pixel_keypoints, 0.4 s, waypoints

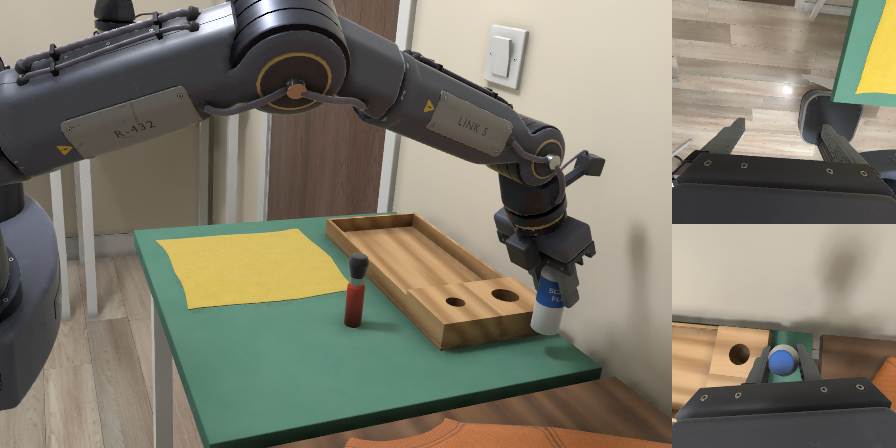R 280 83 866, 35 74 58, 54 34 -77, 35. L -392 -209 1223, -8 93 36, 38 36 -85, 110. Base. Camera 455, 8 -93 -36

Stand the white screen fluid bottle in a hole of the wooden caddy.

R669421557675516548700535559 L281224500288338500279315500 B500500500
